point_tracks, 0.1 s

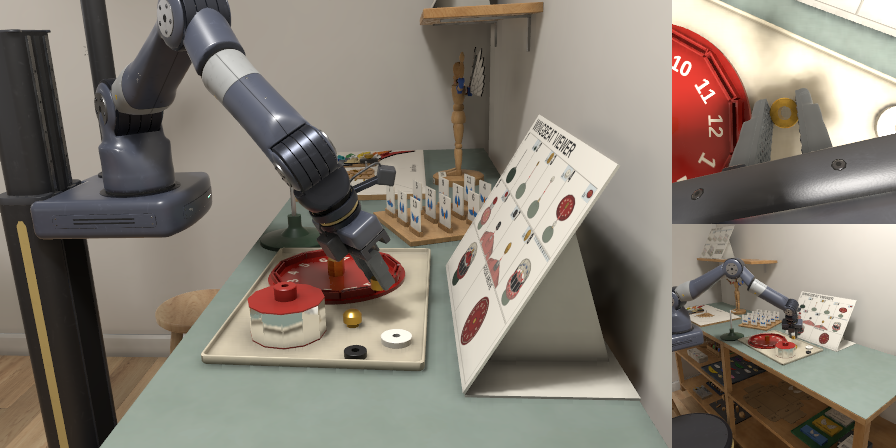R 64 78 941, 47 74 49, 53 21 -82, 23. Base. Camera 398, -5 -96 -28
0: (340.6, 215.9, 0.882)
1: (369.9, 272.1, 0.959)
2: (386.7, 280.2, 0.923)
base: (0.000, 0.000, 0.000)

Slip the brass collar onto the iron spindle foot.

0: (328.4, 196.7, 0.917)
1: (359.5, 253.5, 0.988)
2: (367.6, 256.6, 0.972)
